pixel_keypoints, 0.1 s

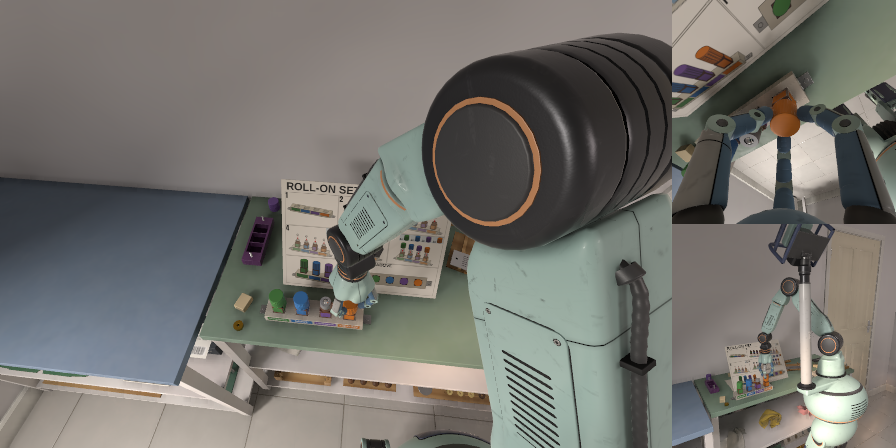R 34 183 697, 1 62 78, 34 73 -59, 32, tips 0 -23 147, 22 13 147, -21 12 147. Base. Camera 1562, 0 -62 -78

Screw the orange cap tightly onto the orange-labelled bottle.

R515577500510605493516624508t500508496i486492493m512493494 B500500500
